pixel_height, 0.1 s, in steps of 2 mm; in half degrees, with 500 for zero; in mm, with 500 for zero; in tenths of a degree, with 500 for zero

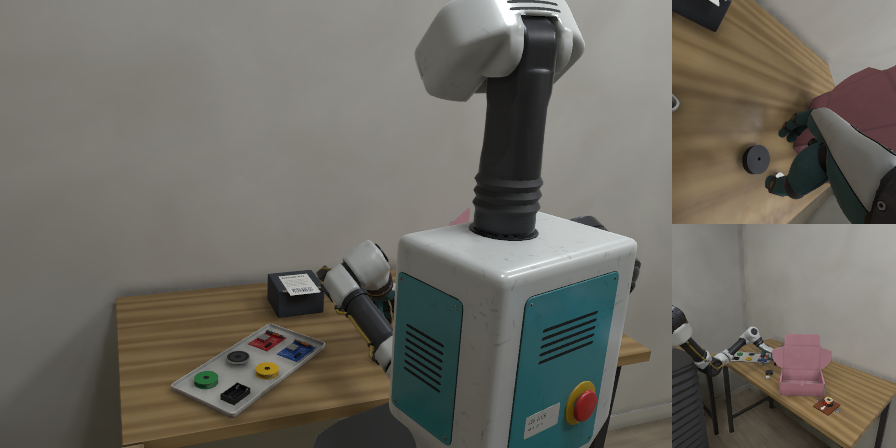R 141 639 1184, 21 98 -7, 34 0 94, 59, tips 15 10 124, 24 83 126, 7 84 125, -10 40 66, -22 39 60. Base. Camera 1510, 1 32 95, 100 -4 0

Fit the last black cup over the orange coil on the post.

R387331436502483509501t500500500i500500500m500500500r500500500l500501500 B500500500
